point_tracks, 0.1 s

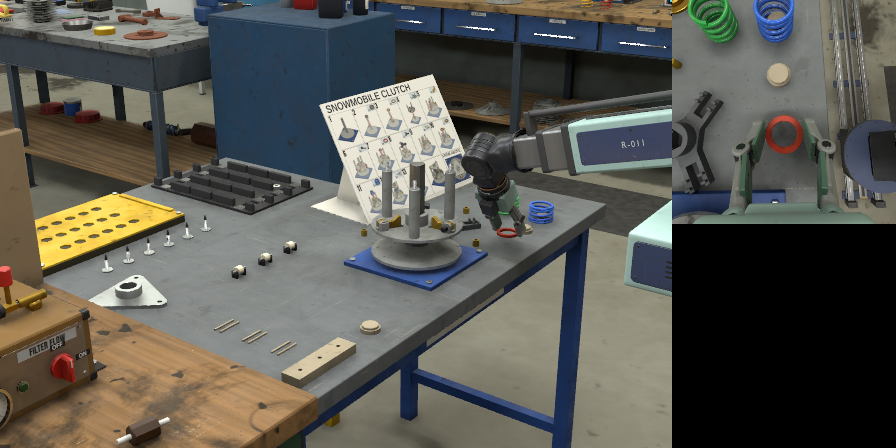R 376 5 2038, 35 62 70, 78 21 -59, 46. Base. Camera 795, -2 -93 -36
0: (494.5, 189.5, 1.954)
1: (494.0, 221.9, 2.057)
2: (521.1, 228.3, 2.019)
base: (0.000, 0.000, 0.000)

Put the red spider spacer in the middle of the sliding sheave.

0: (495.2, 163.9, 1.934)
1: (497.0, 198.4, 2.034)
2: (519.7, 203.4, 2.002)
